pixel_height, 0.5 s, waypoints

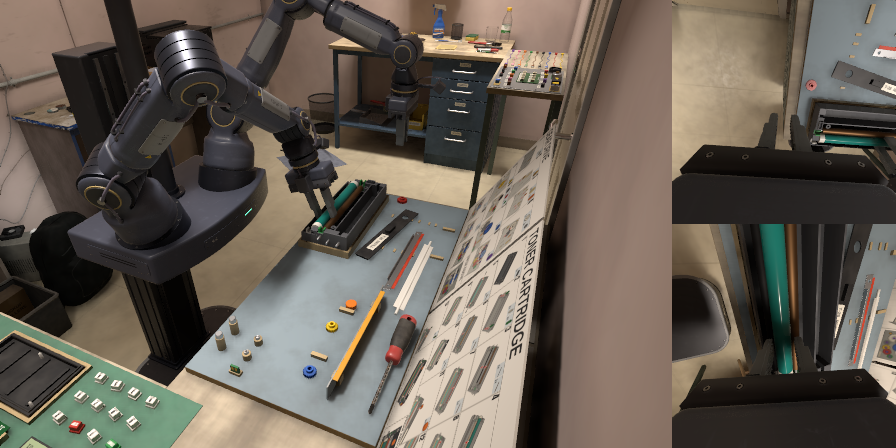R -38 566 905, 32 94 -15, 85 -35 -39, 29. L 166 470 1115, 0 100 -1, -41 -1 -91, 18. Base. Camera 636, -1 55 83, 100 2 0

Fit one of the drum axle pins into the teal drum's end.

R323209076501500501496 L401138167501501500500 B500500500
